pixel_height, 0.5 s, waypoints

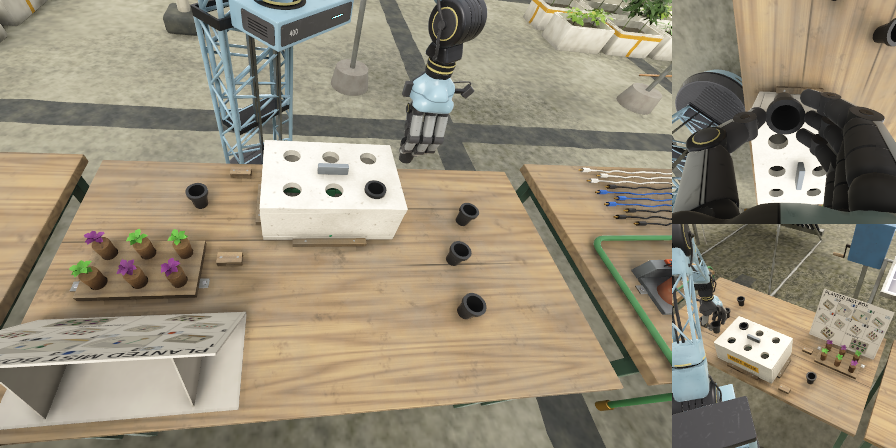R 266 502 656, 1 100 -4, 8 -4 -100, 50, tips 0 -35 176, 30 29 177, 0 38 179, -30 30 177. Camera 716, 10 81 58, 99 -12 0

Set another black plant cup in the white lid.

R377126244501500501485t500507499i500501500m500490499r500500500
